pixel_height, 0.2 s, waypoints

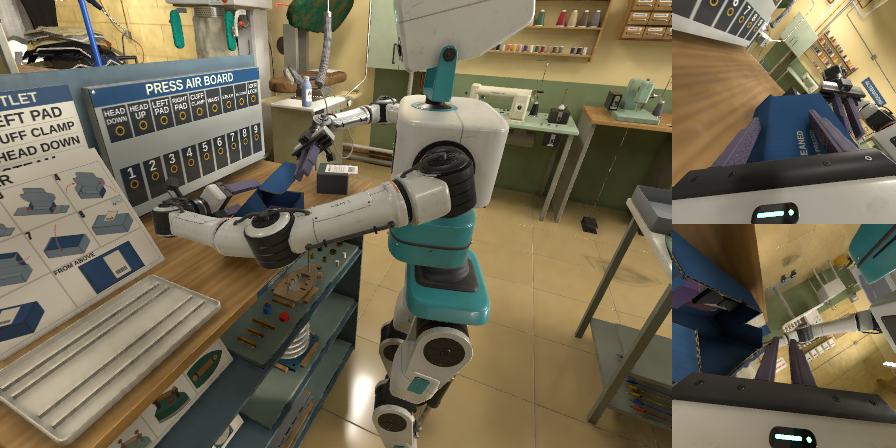R -81 349 896, -16 25 -95, 73 -62 -28, 19. L -239 424 897, 43 18 88, 58 -81 -11, 90. Base. Camera 525, 1 49 87, 100 -3 0

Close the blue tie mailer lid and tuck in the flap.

R303186137504500517501 L247197098503500514499 B500500500
